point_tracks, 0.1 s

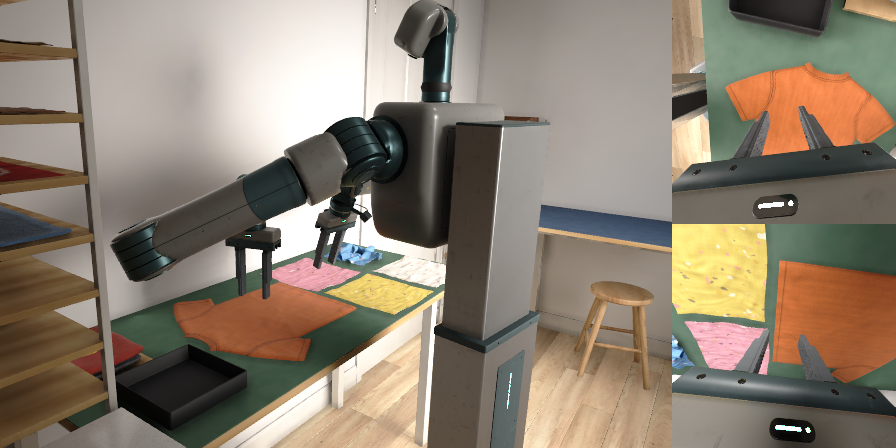R -34 112 1572, -26 87 42, -65 16 -74, 54. L -205 169 1310, -2 97 24, -95 -9 29, 54. Base. Camera 1396, 2 -97 -24
0: (334.0, 225.6, 1.522)
1: (331.9, 257.8, 1.600)
2: (315.4, 263.1, 1.545)
10: (252.4, 244.6, 1.282)
11: (239.9, 288.8, 1.321)
12: (266.8, 292.6, 1.300)
base: (0.000, 0.000, 0.000)

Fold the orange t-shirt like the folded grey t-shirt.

0: (344.1, 235.8, 1.499)
1: (338.9, 267.0, 1.578)
2: (324.3, 272.3, 1.527)
10: (264.3, 253.9, 1.283)
11: (254.1, 297.2, 1.327)
12: (276.1, 302.3, 1.297)
